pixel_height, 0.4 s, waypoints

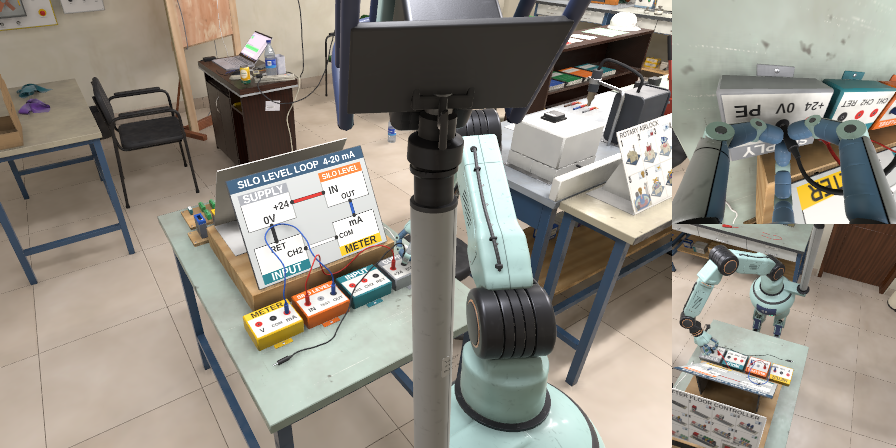R 185 848 1116, -38 92 -9, -91 -39 -12, 10, tips 0 -10 130, 13 6 133, -13 6 132. Base. Camera 907, -1 54 84, 100 2 0

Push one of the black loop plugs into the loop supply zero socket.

R404256073505500478506t500497502i500501500m500501500 B500500500
